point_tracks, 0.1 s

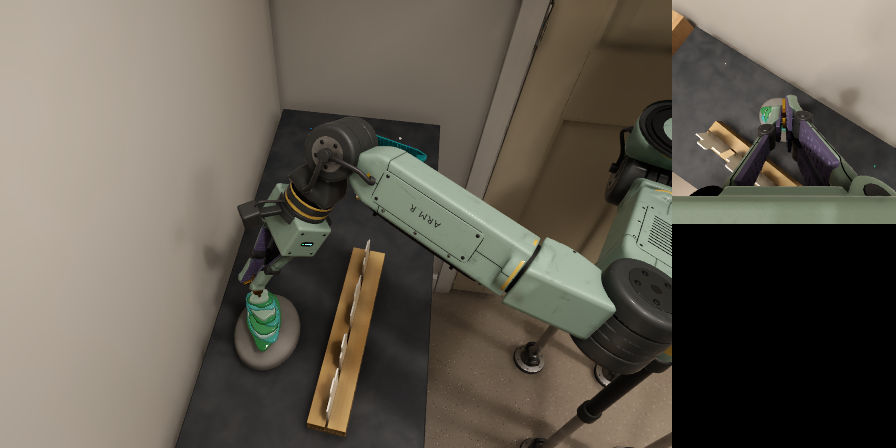R -112 77 760, -49 68 55, -40 -73 55, 3. Camera 840, 0 -60 -80
0: (294.7, 219.8, 0.694)
1: (260.4, 282.8, 0.753)
2: (255.2, 270.0, 0.766)

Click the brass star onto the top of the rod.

0: (294.7, 220.8, 0.695)
1: (260.2, 282.7, 0.756)
2: (255.7, 271.6, 0.767)
